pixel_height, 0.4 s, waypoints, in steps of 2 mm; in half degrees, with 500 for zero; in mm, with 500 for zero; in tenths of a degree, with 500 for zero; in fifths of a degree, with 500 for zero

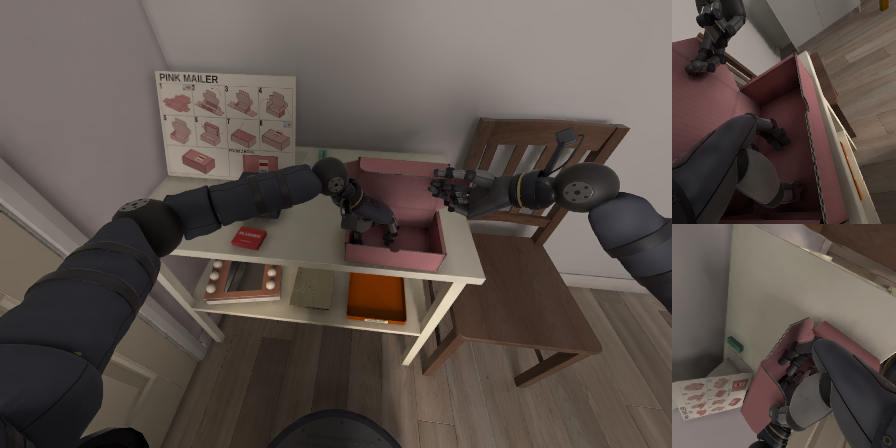R 214 331 438, -90 0 44, 19 90 38, 51, tips 11 16 124, 26 86 126, 6 79 126, -10 40 66, -21 39 60. L 93 496 410, 0 100 0, -99 0 -17, 50, tips 15 -14 124, 24 -79 125, 6 -79 125, -10 -41 66, -21 -39 59. Base. Head 6 47. Camera 1273, 0 73 68, 100 0 0

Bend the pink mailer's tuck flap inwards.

R440169480472500514484t505509499i498494499m500494498r500500497l501500497 L371243382498500503503t500501500i500500500m501496502r500500500l500500500 B500500500 E500500
